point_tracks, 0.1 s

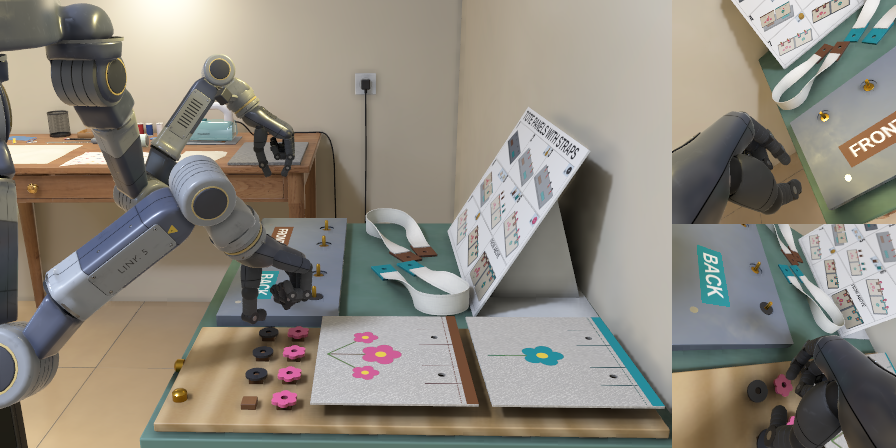R -84 129 977, 4 96 29, 68 -23 70, 19, tips 17 23 107, 17 71 108, 6 44 74, -10 40 66, -21 39 59. L -128 -115 1504, 2 95 30, -100 1 5, 10, tips 16 -29 125, 15 -64 126, 7 -44 74, -10 -41 66, -22 -39 60. Base. Camera 473, -1 -95 -30
0: (269.0, 233.5, 0.943)
1: (264.1, 320.6, 0.964)
2: (284.8, 311.4, 0.991)
3: (0.017, 0.023, 0.107)
4: (0.017, 0.071, 0.108)
5: (0.006, 0.044, 0.074)
6: (-0.010, 0.040, 0.066)
7: (-0.021, 0.039, 0.059)
10: (272.6, 112.9, 1.468)
11: (268.3, 169.2, 1.505)
12: (282.1, 169.1, 1.503)
13: (0.016, -0.029, 0.125)
14: (0.015, -0.064, 0.126)
15: (0.007, -0.044, 0.074)
16: (-0.010, -0.041, 0.066)
17: (-0.022, -0.039, 0.060)
base: (0.000, 0.000, 0.000)

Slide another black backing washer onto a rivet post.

0: (259.7, 248.4, 0.909)
1: (253.2, 337.6, 0.932)
2: (274.9, 327.5, 0.959)
5: (0.007, 0.043, 0.075)
10: (272.6, 112.9, 1.468)
11: (268.3, 169.2, 1.504)
12: (282.1, 169.1, 1.503)
15: (0.007, -0.043, 0.073)
16: (-0.010, -0.041, 0.065)
17: (-0.021, -0.039, 0.060)
